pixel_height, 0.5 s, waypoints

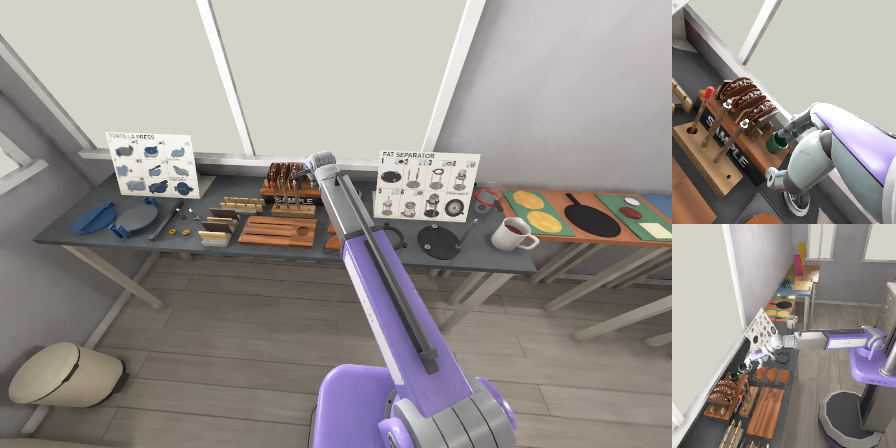R -98 557 746, -8 97 23, -24 -25 94, 48, tips 15 16 122, 23 79 123, 6 79 123, -9 32 78, -19 32 70. Base. Head 5 48. Camera 780, 0 74 67, 100 0 0

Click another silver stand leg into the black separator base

R291174220474495490500t500500500i500500500r500500499l500500501 B500500500
